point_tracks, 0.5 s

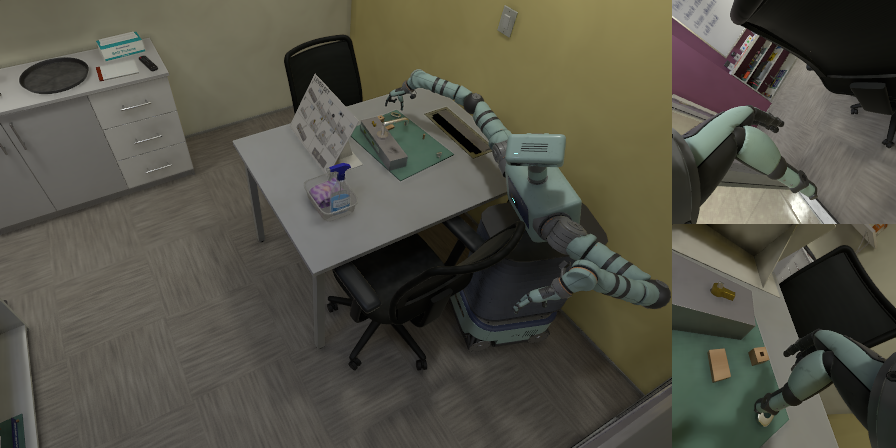R 292 -594 2303, -3 65 76, -93 -29 21, 48, tips 13 -2 105, 13 80 106, 5 37 62. L 623 267 1464, -2 66 75, 99 -10 12, 81, tips 13 10 103, 18 -89 104, 3 -89 105. Base. Camera 1440, 2 -66 -75
0: (396.1, 84.6, 2.211)
1: (399.3, 107.1, 2.296)
2: (386.4, 103.9, 2.310)
3: (0.013, -0.002, 0.105)
4: (0.013, 0.080, 0.106)
5: (0.005, 0.037, 0.062)
10: (542.9, 285.3, 1.374)
11: (543.8, 304.2, 1.470)
12: (514.5, 308.1, 1.458)
13: (0.013, 0.010, 0.103)
14: (0.018, -0.089, 0.104)
15: (0.003, -0.089, 0.105)
base: (0.000, 0.000, 0.000)

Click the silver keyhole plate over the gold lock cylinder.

0: (400.9, 88.0, 2.277)
1: (404.1, 110.2, 2.357)
2: (391.9, 106.4, 2.377)
3: (0.013, -0.003, 0.105)
10: (542.8, 285.2, 1.374)
11: (543.7, 304.1, 1.470)
12: (514.4, 308.0, 1.458)
